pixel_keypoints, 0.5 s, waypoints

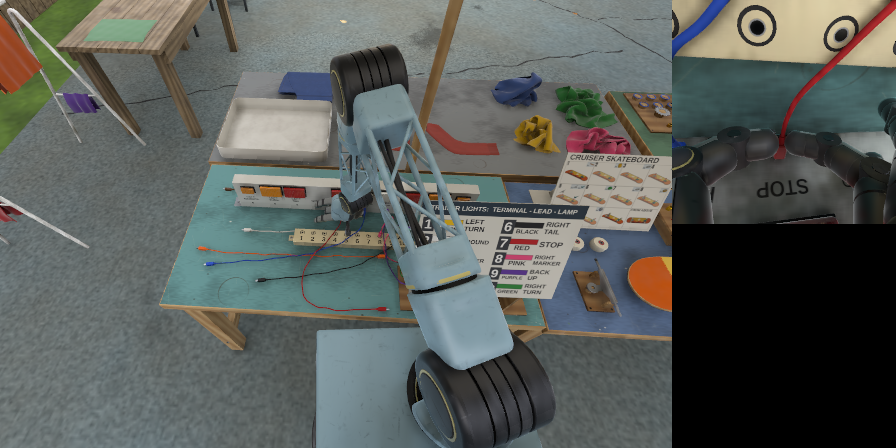R 20 -39 1260, -15 15 98, -99 -6 -14, 4, tips 0 -17 158, 30 95 176, 0 11 161, -30 94 176. Base. Head -2 57. Camera 1909, 0 -55 -83

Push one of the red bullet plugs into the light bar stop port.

R511472505506481503502481504t500510494i500500500m500484490r500499500 B500500500 E500500
